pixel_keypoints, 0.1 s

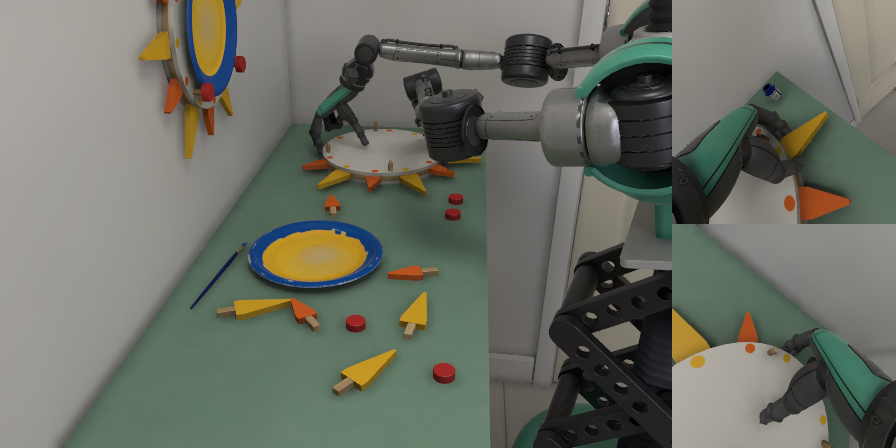R 8 -181 1584, 22 89 41, -95 10 31, 89, tips 16 -12 123, 22 92 127, 6 91 127, -10 40 66, -21 39 60. L 239 -153 1551, 6 87 49, -40 47 -79, 36, tips 25 -23 124, 25 -75 127, 9 -74 126, -10 -43 56, -22 -42 51. Base. Camera 603, -3 -89 -46

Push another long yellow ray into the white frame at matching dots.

R491303499525374500482383499t500500501i501506499m500492499r500500499l500500500 L608315497602402494611383501t494511500i499493499m498491499r500501502l500501502 B500500500
